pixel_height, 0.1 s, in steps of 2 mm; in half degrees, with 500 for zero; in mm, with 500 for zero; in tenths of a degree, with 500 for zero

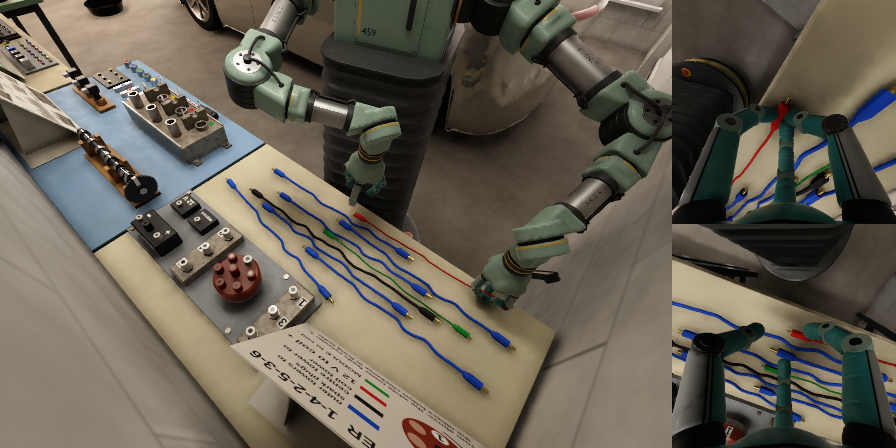R 72 633 585, -11 98 14, 60 18 -78, 51, tips 0 -34 147, 29 17 146, -29 17 146. L 375 701 316, -1 100 0, 37 0 -93, 6, tips 0 10 145, 14 -9 145, -6 0 143. Base. Camera 1535, 1 80 60, 100 -2 0

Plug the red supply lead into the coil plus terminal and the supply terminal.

R357191451500500500501t500500499i500500500m500500500 L486294417500500500505t500482489i474519480m522503487 B500500500
